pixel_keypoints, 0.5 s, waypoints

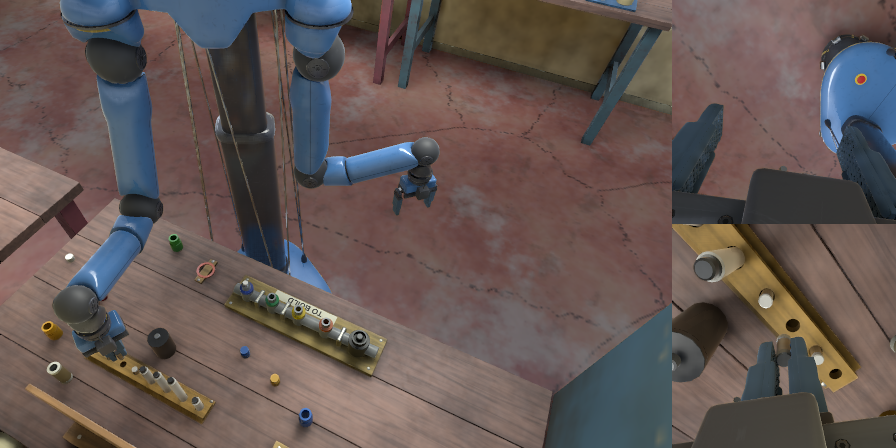R -515 300 1068, -1 63 77, -82 44 -37, 12. L 232 -56 1392, -3 62 79, -95 24 -22, 94. Base. Camera 1135, 3 -61 -79

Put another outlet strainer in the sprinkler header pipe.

R329642473348674475339683477 B500500500
